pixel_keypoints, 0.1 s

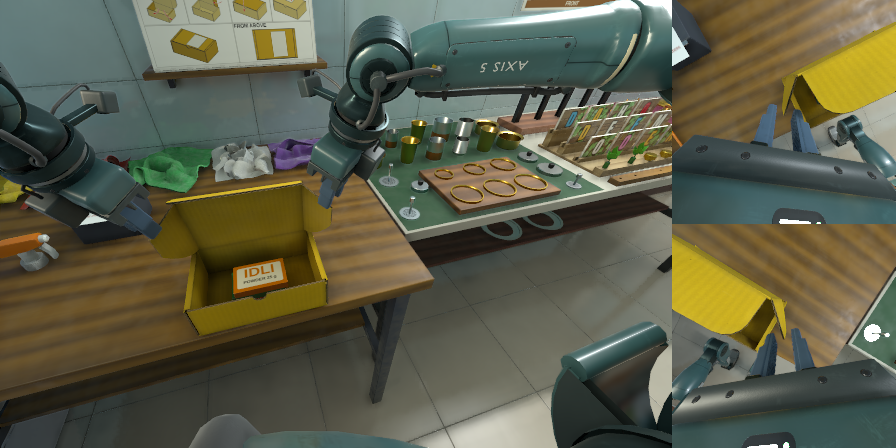R -8 -47 449, -24 54 80, 51 -63 58, 22. L -266 2 390, 5 48 88, 92 32 -22, 22. Base. Camera 439, 0 -77 -64

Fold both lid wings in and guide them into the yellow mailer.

R513390540485481537498459533 L247445554328523546305508543 B500500500
